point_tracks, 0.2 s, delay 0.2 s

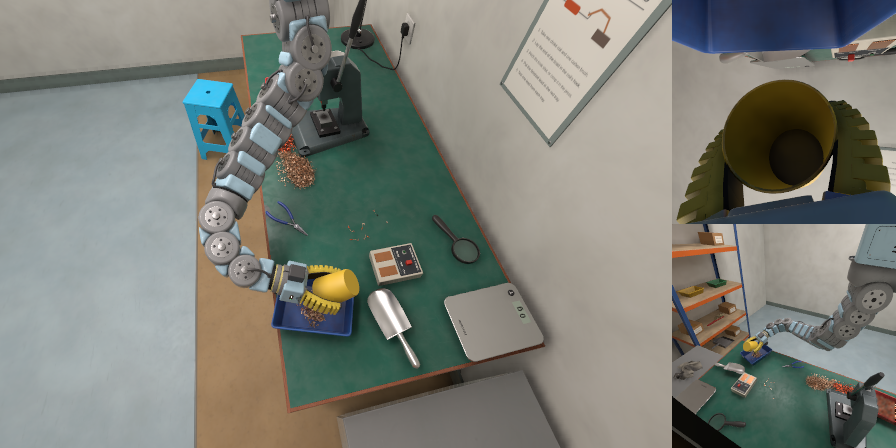R 7 161 742, 95 24 20, 3 -72 69, 70. Base. Camera 844, 3 -52 -85
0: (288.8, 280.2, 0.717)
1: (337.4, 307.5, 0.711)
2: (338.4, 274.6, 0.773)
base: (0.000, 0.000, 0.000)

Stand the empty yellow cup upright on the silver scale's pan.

0: (299.6, 279.7, 0.712)
1: (349.4, 305.2, 0.703)
2: (347.2, 278.7, 0.772)
